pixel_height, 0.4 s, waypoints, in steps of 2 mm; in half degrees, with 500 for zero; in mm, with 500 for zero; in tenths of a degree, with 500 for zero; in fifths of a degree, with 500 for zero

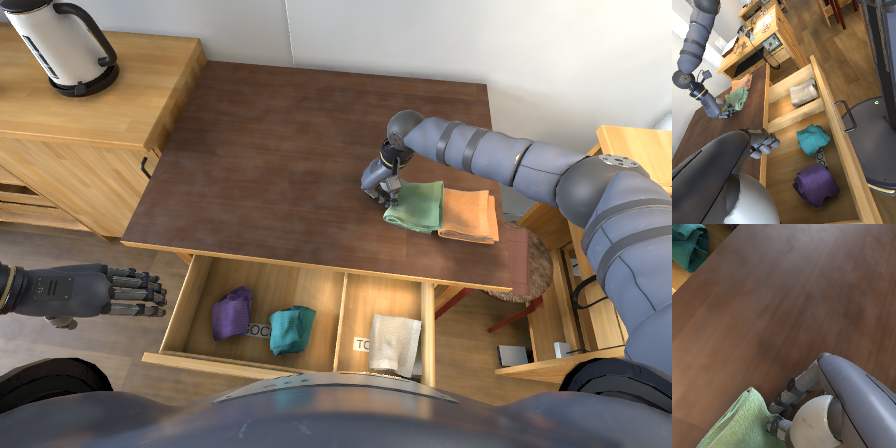R 128 676 423, 46 88 -11, -86 47 21, 2, tips 18 34 124, 22 50 125, 9 51 128, -13 47 122, -28 49 109. L -350 533 116, 0 100 0, -98 0 -18, 96, tips 15 22 118, 21 -115 119, 4 -115 120, -12 -116 116, -28 -113 96. Base. Head 0 62. Camera 1496, 0 88 47, 100 0 0

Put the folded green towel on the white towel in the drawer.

R389197417499500499498t502534484i497482491m496487493r500500500l500500500 L116316481t500500500i500501500m500499500r500500500l500500500 B500500500
